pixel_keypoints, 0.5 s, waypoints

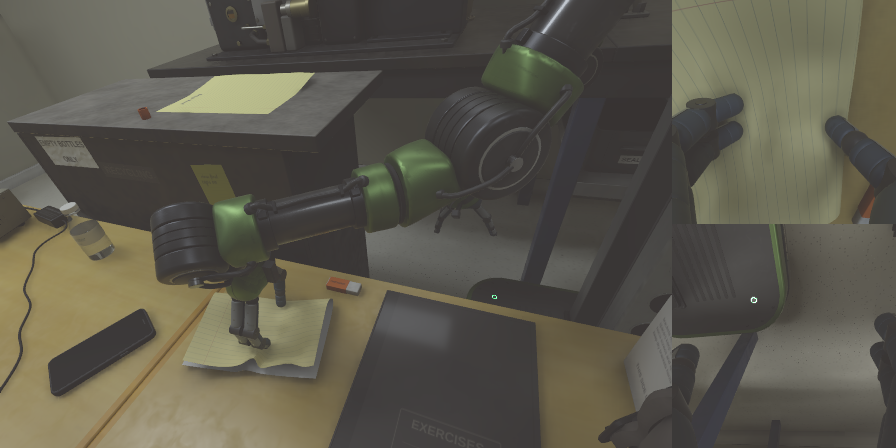R 365 14 950, 25 75 61, -88 -9 47, 126, tips 0 -75 146, 12 74 147, -12 74 147. L -110 156 551, 12 79 60, 32 -60 73, 61, tips 0 40 146, 12 -38 147, -12 -39 147. Camera 1219, -13 -79 -60

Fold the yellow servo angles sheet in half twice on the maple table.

R626455500 L409511477440567488420629471t500504499i500495500m500496500
